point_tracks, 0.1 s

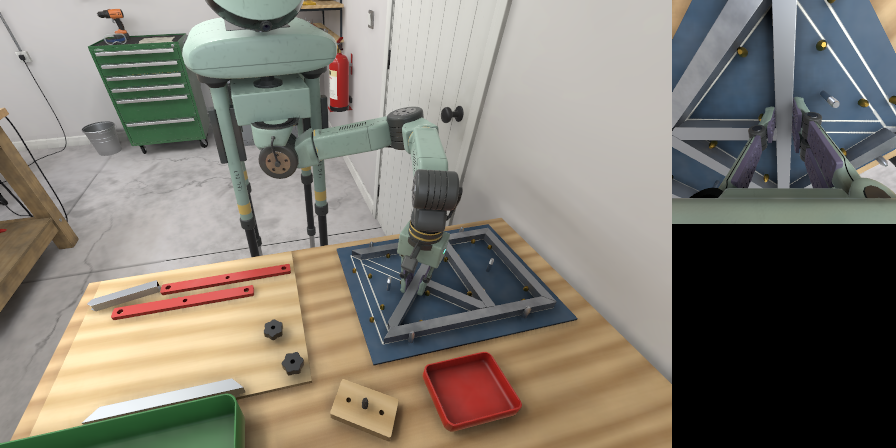R 173 132 704, 2 78 63, -84 -33 43, 19. Base. Camera 1428, -2 -78 -63
0: (422.0, 242.8, 0.628)
1: (422.2, 286.7, 0.695)
2: (405.2, 279.4, 0.712)
base: (0.000, 0.000, 0.000)

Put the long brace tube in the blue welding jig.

0: (421.5, 243.0, 0.629)
1: (425.0, 288.2, 0.693)
2: (401.6, 278.2, 0.716)
